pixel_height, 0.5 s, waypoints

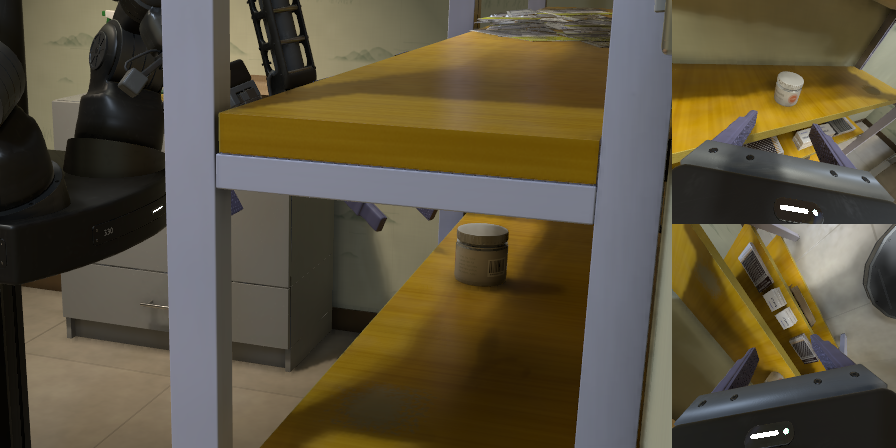R -87 270 1163, 48 87 -15, -68 47 56, 90. L 100 346 1367, 58 46 -67, -76 0 -65, 90. Camera 404, 0 26 97, 100 -2 0

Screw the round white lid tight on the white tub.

R256191134500500501500 L401212059500500501500
